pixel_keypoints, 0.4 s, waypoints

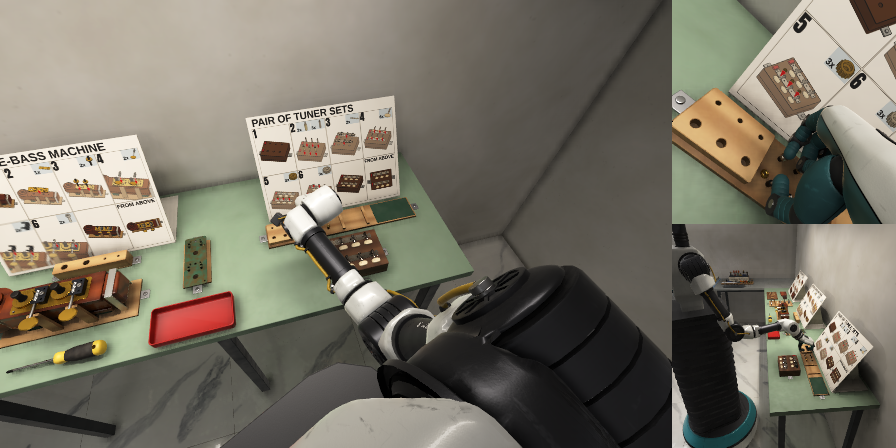R -83 2 904, -1 60 80, -36 -75 55, 8, tips 18 30 106, 18 64 108, 6 43 74, -10 40 66, -21 39 60. Base. Head -38 52. Camera 747, 0 -62 -78

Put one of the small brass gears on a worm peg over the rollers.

R467470530472516524468502529t500500500i500501500m500500501r500500500l500500500 B500500500
